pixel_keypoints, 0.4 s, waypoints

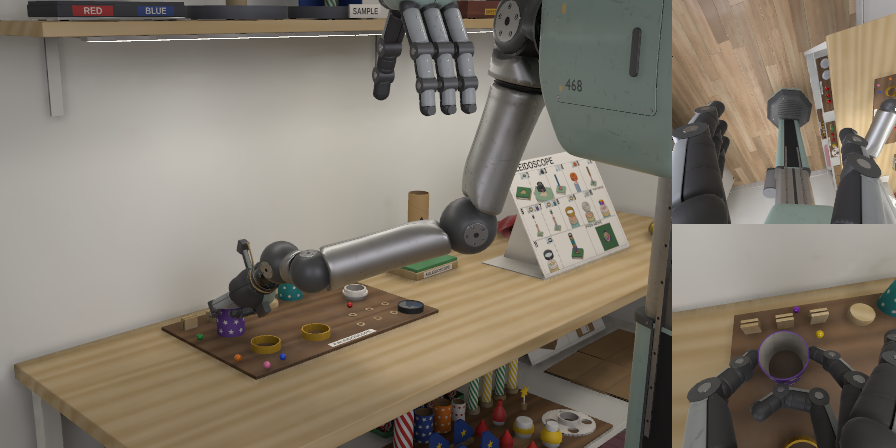R -209 167 1631, -48 42 77, 80 -15 58, 54, tips 0 -37 145, 23 104 128, 0 35 147, -23 -22 98. L 82 -140 867, 0 97 25, -39 -23 89, 126, tips 0 76 145, 23 -74 147, 0 -74 147, -23 -74 147. Base. Camera 634, 0 -97 -25

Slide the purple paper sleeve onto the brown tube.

R434551512397590514422582508t500503501i500500500m500498500r500500500 L578134500 B500500500
